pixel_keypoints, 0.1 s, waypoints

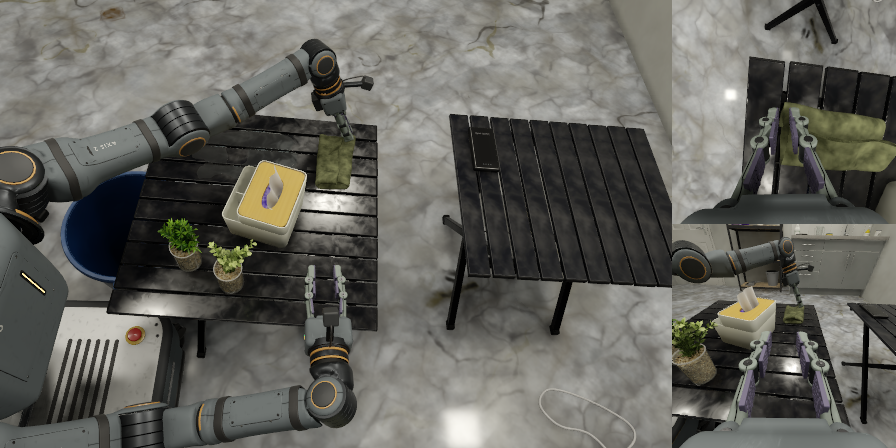R -21 97 891, -6 -78 63, 99 0 10, 34. L 27 -232 1217, 29 53 79, 9 81 -58, 14. Camera 1470, 8 -49 -87

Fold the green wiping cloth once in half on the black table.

R492667500473578499502577500 L496309499510367502509356498
